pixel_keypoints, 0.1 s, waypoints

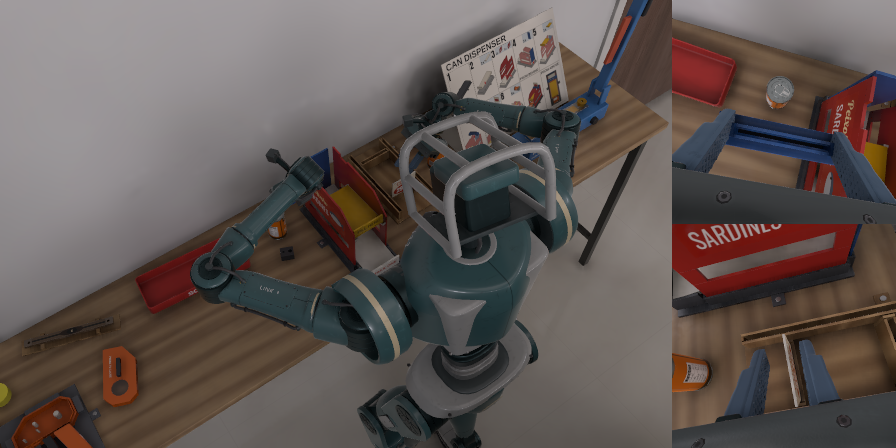R 185 -155 1884, -49 75 45, -56 -66 50, 30. L -119 -72 1683, -27 18 95, 80 -50 32, 88. Base. Camera 1582, -4 -58 -82

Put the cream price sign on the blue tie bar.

R590361500572422500561406500 L478405515483410513451437515 B500500500
